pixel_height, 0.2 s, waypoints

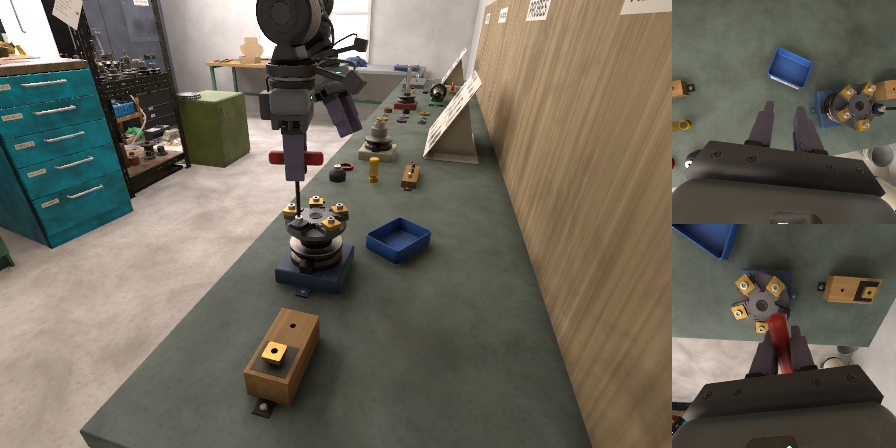R -60 198 516, 0 100 0, -4 0 -100, 21. L 31 190 739, 41 87 -28, -57 0 -82, 30. Base. Camera 424, 1 50 87, 100 -1 0

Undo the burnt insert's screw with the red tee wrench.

R296168226500553500479 L349127234 B500500500
